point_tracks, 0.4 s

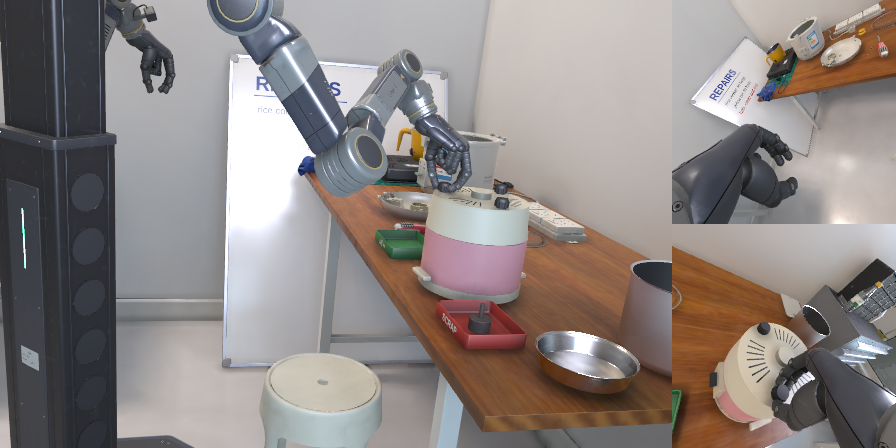R 215 -80 1249, -9 96 28, 91 19 -37, 18, tips 15 31 124, 24 64 125, 6 63 125, -10 43 56, -22 41 51. L -440 -336 1544, -9 96 28, -60 17 -78, 23, tips 15 -28 124, 24 -66 126, 7 -66 125, -10 -40 66, -22 -39 60. Base. Camera 460, 9 -96 -28
0: (451.8, 122.5, 1.215)
1: (434.1, 181.3, 1.256)
2: (452.8, 184.5, 1.242)
3: (0.015, 0.031, 0.124)
4: (0.024, 0.064, 0.125)
5: (0.006, 0.063, 0.125)
6: (-0.010, 0.043, 0.056)
7: (-0.022, 0.041, 0.051)
10: (156.3, 35.6, 1.511)
11: (148.6, 86.4, 1.527)
12: (163.0, 86.4, 1.561)
13: (0.015, -0.028, 0.124)
14: (0.024, -0.066, 0.126)
15: (0.007, -0.066, 0.125)
16: (-0.010, -0.040, 0.066)
17: (-0.022, -0.039, 0.060)
base: (0.000, 0.000, 0.000)

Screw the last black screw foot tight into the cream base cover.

0: (452.0, 121.3, 1.214)
1: (432.1, 180.5, 1.249)
2: (455.0, 183.1, 1.245)
3: (0.015, 0.027, 0.124)
4: (0.024, 0.069, 0.126)
5: (0.006, 0.068, 0.125)
7: (-0.021, 0.041, 0.051)
10: (156.3, 35.7, 1.511)
11: (148.6, 86.4, 1.527)
12: (163.1, 86.4, 1.562)
17: (-0.021, -0.039, 0.060)
